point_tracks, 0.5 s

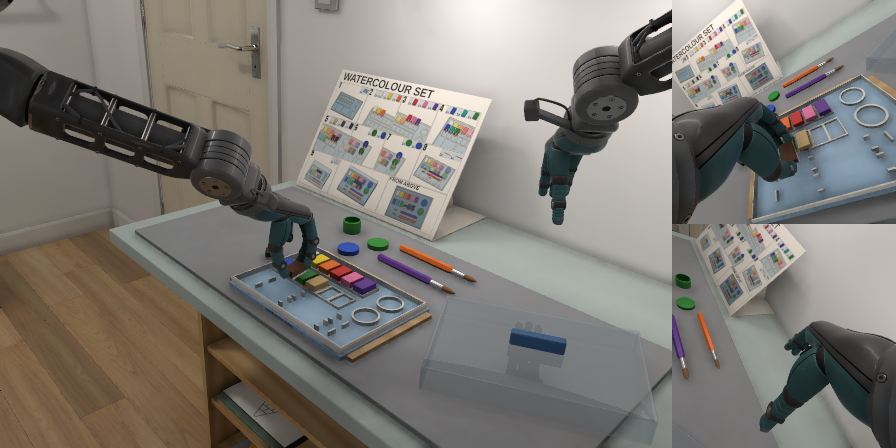R 329 -33 904, -3 92 40, 19 -39 90, 96, tips 15 -12 123, 21 106 124, 4 106 125, -13 107 122. L -66 64 947, 5 91 41, -63 35 -69, 27, tips 15 -25 124, 24 -66 126, 7 -67 125, -11 -43 56. Base. Camera 507, 3 -91 -41
0: (565.7, 123.5, 0.857)
1: (557.2, 215.5, 0.852)
2: (546.3, 188.3, 0.957)
3: (0.015, -0.012, 0.123)
4: (0.021, 0.106, 0.124)
5: (0.004, 0.106, 0.125)
6: (-0.013, 0.107, 0.122)
10: (286.9, 193.2, 0.897)
11: (283.2, 269.3, 0.930)
12: (303.3, 257.5, 0.963)
13: (0.015, -0.025, 0.124)
14: (0.024, -0.066, 0.126)
15: (0.007, -0.067, 0.125)
16: (-0.011, -0.043, 0.056)
base: (0.000, 0.000, 0.000)

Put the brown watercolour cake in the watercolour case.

0: (565.9, 123.3, 0.856)
1: (557.4, 215.3, 0.852)
2: (546.4, 188.1, 0.957)
10: (330.3, 204.6, 0.888)
11: (320.2, 278.2, 0.927)
12: (335.7, 271.8, 0.948)
13: (0.016, -0.039, 0.120)
14: (0.023, -0.058, 0.124)
15: (0.006, -0.061, 0.123)
